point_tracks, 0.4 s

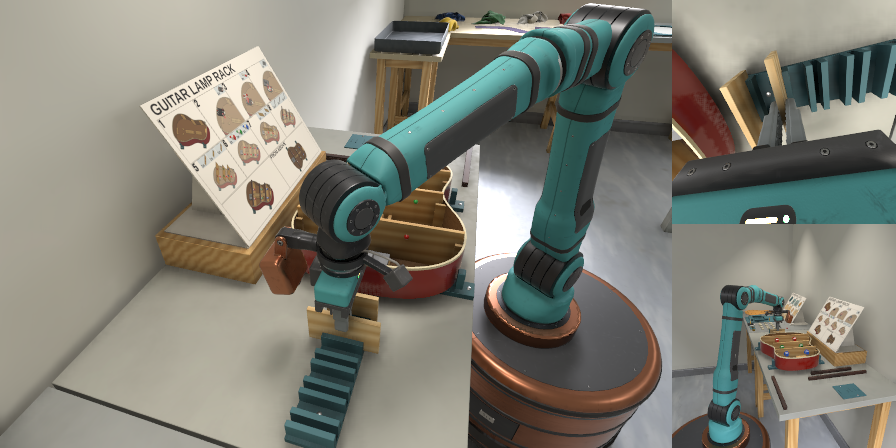R 11 151 616, 2 80 60, -30 58 -76, 7. Camera 549, -2 -80 -60
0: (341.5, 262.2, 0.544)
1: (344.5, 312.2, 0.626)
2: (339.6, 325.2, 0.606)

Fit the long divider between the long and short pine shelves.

0: (341.3, 233.3, 0.513)
1: (343.9, 291.5, 0.593)
2: (340.0, 301.1, 0.577)
